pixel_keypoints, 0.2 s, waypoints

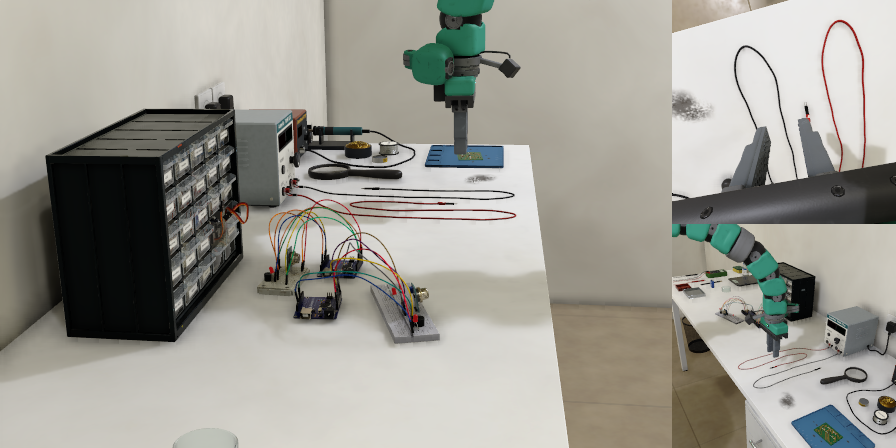R 215 -136 1584, 4 96 29, -17 29 -94, 31. Camera 437, -3 -96 -29

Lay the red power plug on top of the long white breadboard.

R611313494612413494610423494
